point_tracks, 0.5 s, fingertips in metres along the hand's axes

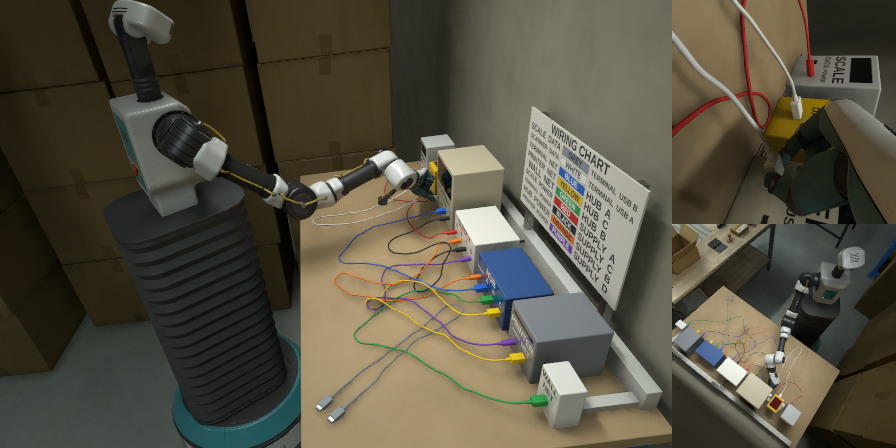R 321 -92 1529, 77 50 40, -8 -54 83, 2, tips 18 36 124, 16 60 126, 7 45 63, -10 43 56, -22 42 51. Base. Camera 1658, -10 -84 -53
0: (406.1, 176.0, 1.481)
1: (432.5, 197.1, 1.520)
2: (430.8, 193.8, 1.539)
3 thumb: (0.018, 0.036, 0.124)
4 index: (0.016, 0.060, 0.126)
5 middle: (0.007, 0.045, 0.063)
6 ring: (-0.010, 0.043, 0.056)
7 little: (-0.022, 0.042, 0.051)
base: (0.000, 0.000, 0.000)

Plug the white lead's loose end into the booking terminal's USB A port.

0: (406.8, 176.0, 1.480)
1: (433.4, 196.8, 1.519)
2: (431.9, 193.8, 1.536)
3 thumb: (0.020, 0.070, 0.107)
4 index: (0.023, 0.024, 0.107)
5 middle: (0.006, 0.045, 0.063)
7 little: (-0.021, 0.042, 0.051)
